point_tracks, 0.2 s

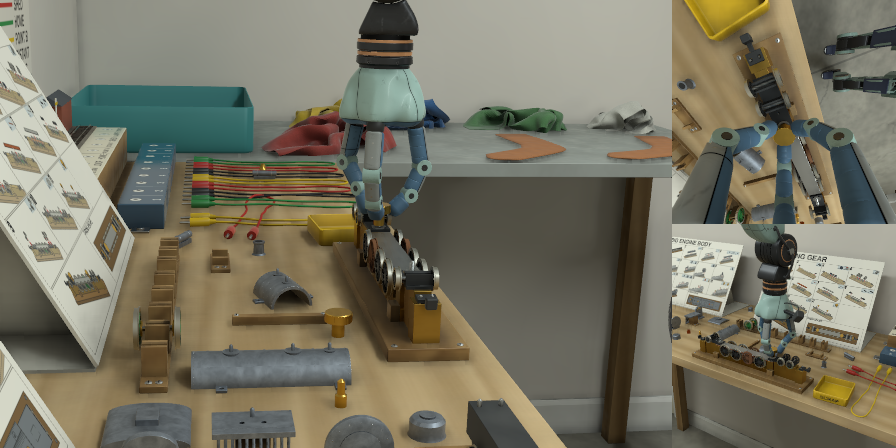R 48 -22 1054, -3 97 23, 73 17 -66, 19, tips 0 -17 146, 16 8 146, -15 9 146. Base. Camera 304, 3 -97 -23
0: (382.3, 93.0, 1.027)
1: (365.0, 199.8, 1.067)
2: (391.9, 205.6, 1.041)
3: (0.000, -0.017, 0.146)
4: (0.016, 0.008, 0.146)
5: (-0.015, 0.009, 0.146)
base: (0.000, 0.000, 0.000)

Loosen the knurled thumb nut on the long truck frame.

0: (381.4, 92.1, 1.026)
1: (366.9, 200.9, 1.057)
2: (388.4, 202.8, 1.050)
3: (0.000, -0.006, 0.141)
4: (0.002, 0.001, 0.139)
5: (-0.002, 0.002, 0.139)
